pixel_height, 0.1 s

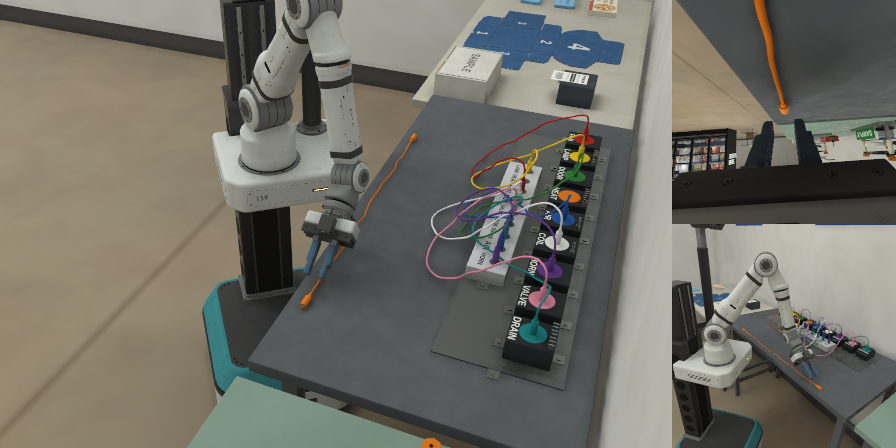R -41 945 1126, -33 58 -75, 92 1 -40, 23. Base. Camera 994, 0 59 81, 100 0 0

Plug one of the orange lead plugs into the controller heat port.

R310280038500499500497 B500500500
